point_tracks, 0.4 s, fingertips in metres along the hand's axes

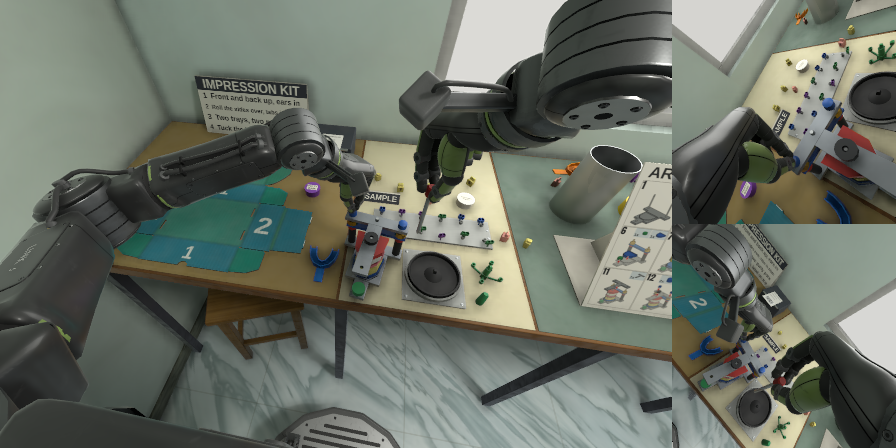R 125 -48 385, 0 64 77, -18 -76 63, 5, tips 16 36 124, 24 55 125, 6 56 125, -10 43 56, -22 42 51. L 36 -37 591, 1 64 77, -74 53 -42, 0, tips 15 -41 125, 17 -51 125, 7 -44 70, -10 -41 62, -21 -40 56. Base. Camera 560, 0 -64 -77
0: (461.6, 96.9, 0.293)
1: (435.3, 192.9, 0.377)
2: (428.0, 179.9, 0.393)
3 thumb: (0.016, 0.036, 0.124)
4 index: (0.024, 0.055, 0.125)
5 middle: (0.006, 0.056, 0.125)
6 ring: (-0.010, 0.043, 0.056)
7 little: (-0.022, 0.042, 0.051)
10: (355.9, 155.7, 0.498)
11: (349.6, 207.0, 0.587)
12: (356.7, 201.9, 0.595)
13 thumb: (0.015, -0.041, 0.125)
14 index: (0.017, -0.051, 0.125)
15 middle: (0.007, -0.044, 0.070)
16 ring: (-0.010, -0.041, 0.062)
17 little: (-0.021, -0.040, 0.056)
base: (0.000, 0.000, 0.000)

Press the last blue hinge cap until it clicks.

0: (461.5, 96.7, 0.293)
1: (434.7, 191.4, 0.378)
2: (428.7, 181.0, 0.391)
3 thumb: (0.016, 0.042, 0.122)
4 index: (0.023, 0.052, 0.124)
5 middle: (0.006, 0.052, 0.124)
6 ring: (-0.011, 0.042, 0.056)
7 little: (-0.022, 0.042, 0.052)
10: (353.2, 162.6, 0.511)
11: (347.0, 212.0, 0.599)
12: (354.0, 207.1, 0.607)
13 thumb: (0.016, -0.049, 0.122)
14 index: (0.018, -0.042, 0.123)
17 little: (-0.021, -0.040, 0.055)
